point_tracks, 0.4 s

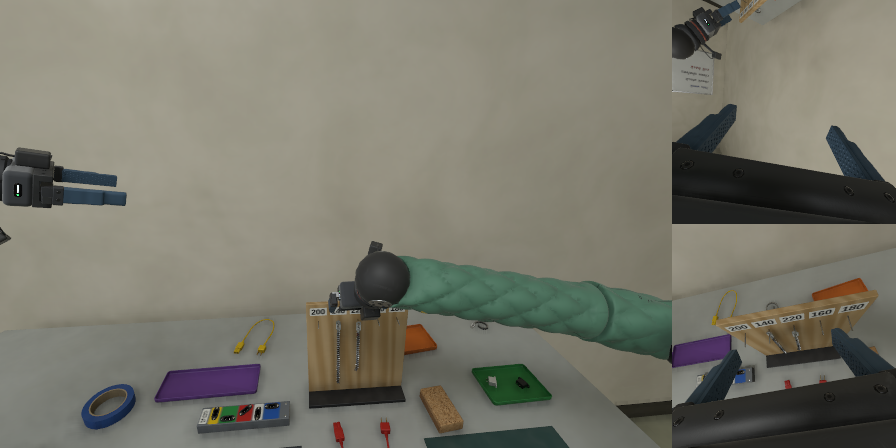R 51 181 685, -11 44 89, 99 -3 14, 110. L -375 -59 516, 74 4 67, -63 -33 70, 110. Base. Camera 728, 0 -94 -33
0: (369.4, 291.0, 0.578)
1: (328.9, 306.3, 0.676)
2: (386.1, 302.5, 0.694)
10: (7.2, 178.1, 0.435)
11: (107.2, 178.9, 0.562)
12: (116.3, 198.3, 0.470)
base: (0.000, 0.000, 0.000)

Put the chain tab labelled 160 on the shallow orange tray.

0: (370.5, 300.0, 0.586)
1: (332.7, 312.4, 0.689)
2: (389.7, 309.5, 0.700)
10: (7.1, 178.0, 0.435)
11: (107.2, 178.7, 0.562)
12: (116.2, 198.3, 0.471)
